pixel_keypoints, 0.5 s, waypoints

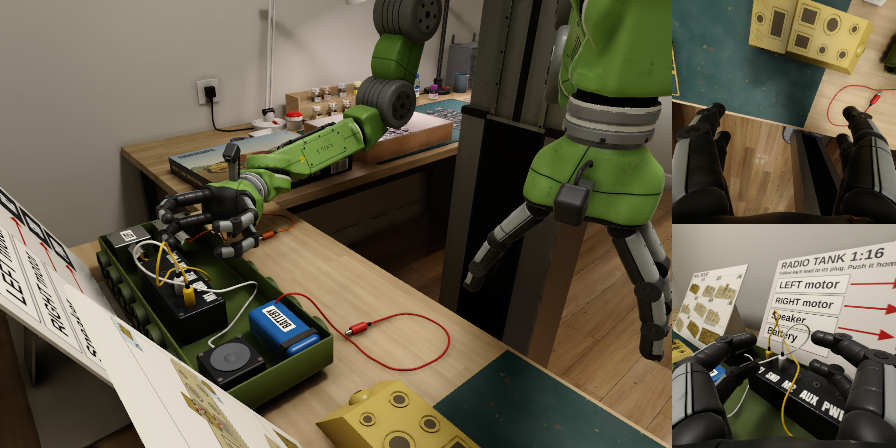R -187 16 606, -27 41 -87, -96 -16 22, 56, tips 19 -35 136, 18 36 138, -18 37 138, -18 -36 138. L 203 67 418, 0 89 46, -78 -28 55, 126, tips 18 74 147, 18 -74 147, -18 -74 147, -18 74 147. Base. Camera 420, 0 -89 -46

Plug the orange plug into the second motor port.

R419408593420477633365430589t500491510i500508509m500508509r500492509 L755424500645568500815659500 B500500500
